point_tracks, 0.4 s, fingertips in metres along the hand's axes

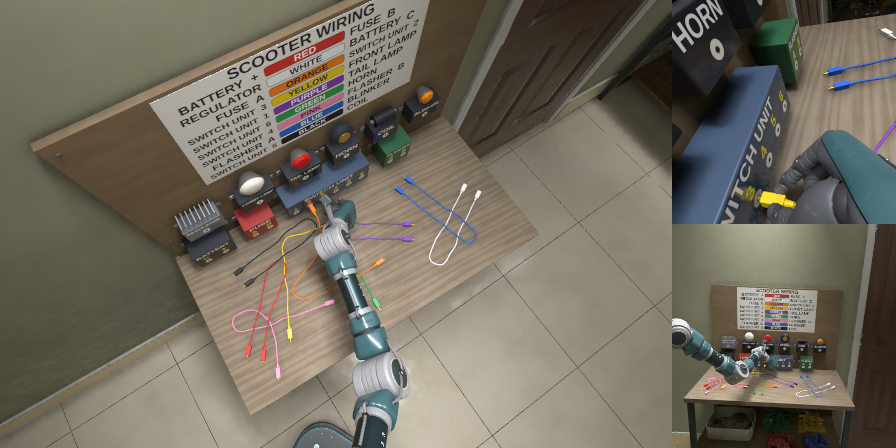R -21 -57 1160, -51 -27 82, 84 -36 40, 0, tips 15 36 124, 16 57 126, 7 46 62, -10 43 56, -22 42 51. Base. Camera 1127, 0 -34 -94
0: (350.1, 213.8, 1.062)
1: (324.6, 204.5, 1.156)
2: (330.5, 202.1, 1.164)
3 thumb: (0.015, 0.036, 0.124)
4 index: (0.016, 0.057, 0.126)
5 middle: (0.007, 0.046, 0.062)
6 ring: (-0.010, 0.043, 0.056)
7 little: (-0.022, 0.042, 0.051)
base: (0.000, 0.000, 0.000)

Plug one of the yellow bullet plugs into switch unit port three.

0: (347.7, 213.2, 1.063)
1: (322.7, 203.6, 1.157)
2: (328.7, 201.3, 1.165)
3 thumb: (0.020, 0.062, 0.113)
4 index: (0.021, 0.030, 0.113)
7 little: (-0.021, 0.041, 0.052)
